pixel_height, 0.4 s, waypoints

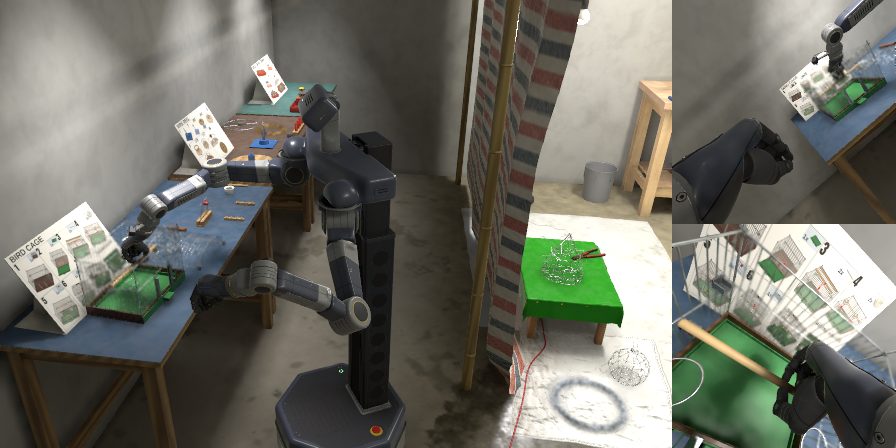R -690 1069 1775, 13 99 -6, -95 14 27, 1, tips 18 34 106, 19 56 108, 6 44 64, -10 42 58, -22 41 53. L -354 927 1324, -39 91 15, 85 42 -32, 0, tips 15 -44 124, 21 -54 126, 3 -50 125, -13 -51 121, -28 -53 109. Base. Camera 1185, 0 46 89, 100 1 0

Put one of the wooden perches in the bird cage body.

R137265106499499500499t500504498i501497498m500500500r500500500l500500500 L205304258t501497500i500502499m500501499r500500500l500500500 B500500500
